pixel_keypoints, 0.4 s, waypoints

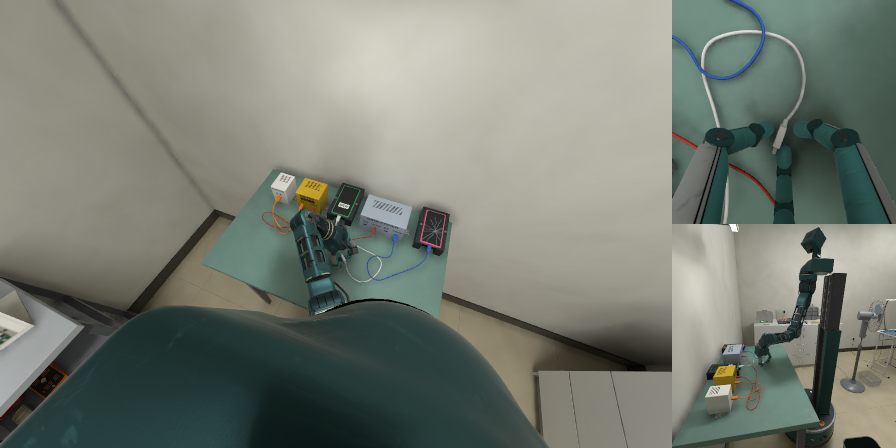R 22 126 829, 22 66 71, -95 32 -1, 28, tips 0 -23 153, 19 11 152, -18 11 152. Base. Head 30 57. Camera 783, 0 -54 -84

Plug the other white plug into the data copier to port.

R499513469510541476501545476t500503500i498499500m500500500 B500500500
